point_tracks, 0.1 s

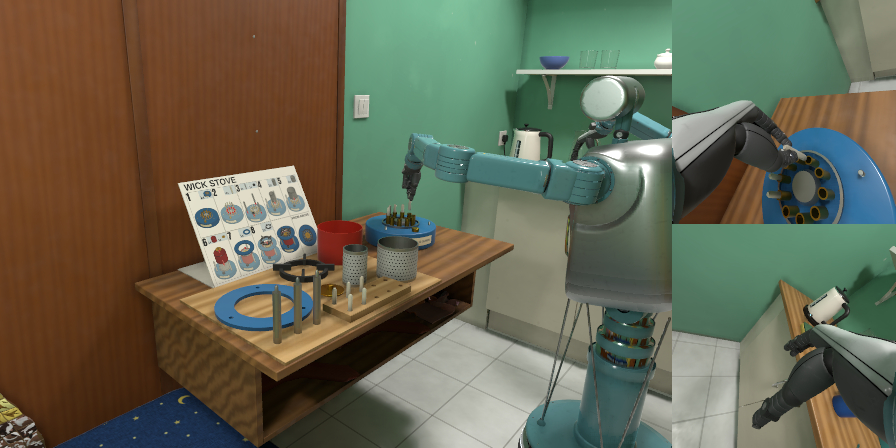R 983 -252 1904, -2 96 29, -18 -29 94, 96, tips 15 -12 123, 21 106 124, 4 106 125. L 259 -98 1670, -2 95 31, 18 30 -93, 0, tips 15 -37 124, 16 -59 125, 7 -44 71. Base. Camera 538, 2 -96 -29
0: (587.5, 129.0, 1.869)
1: (592.4, 162.0, 1.850)
2: (572.9, 157.3, 1.959)
3: (0.015, -0.012, 0.123)
4: (0.021, 0.106, 0.124)
5: (0.004, 0.106, 0.125)
10: (411.6, 160.8, 1.634)
11: (410.2, 195.7, 1.661)
12: (408.3, 194.2, 1.680)
13: (0.015, -0.037, 0.124)
14: (0.016, -0.059, 0.125)
15: (0.007, -0.044, 0.071)
base: (0.000, 0.000, 0.000)

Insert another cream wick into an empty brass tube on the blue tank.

0: (587.5, 129.0, 1.870)
1: (592.4, 162.1, 1.850)
2: (572.8, 157.3, 1.959)
10: (411.3, 164.2, 1.637)
11: (409.9, 198.9, 1.664)
12: (408.0, 197.4, 1.683)
13: (0.015, -0.040, 0.123)
14: (0.016, -0.055, 0.124)
